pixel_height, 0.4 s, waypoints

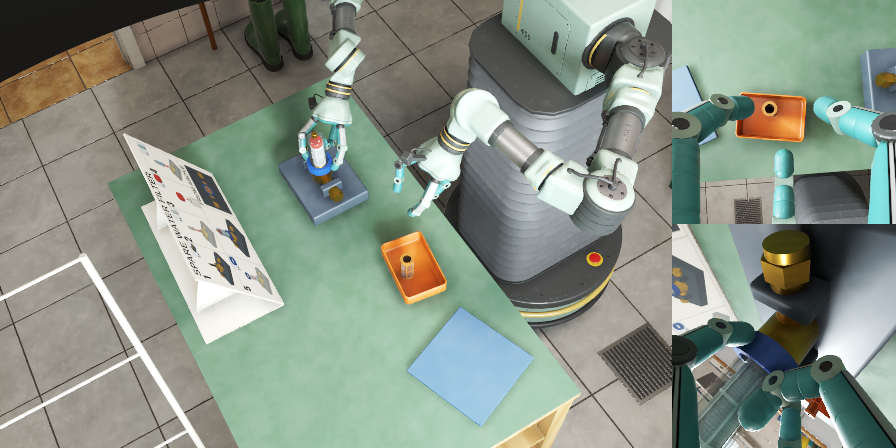R -164 1518 1139, -28 69 -67, 95 32 -7, 47, tips 0 -35 144, -18 -10 95, -29 26 148. L 38 1351 903, -49 84 -23, -75 -27 61, 55, tips 0 36 146, 31 -18 147, -31 -18 146. Camera 1603, -7 84 53, 100 9 0

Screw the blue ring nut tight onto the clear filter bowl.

R323159084500501500526t500475502i500500501m476507500 L412197252500500500501t500500500i501500500m500500500
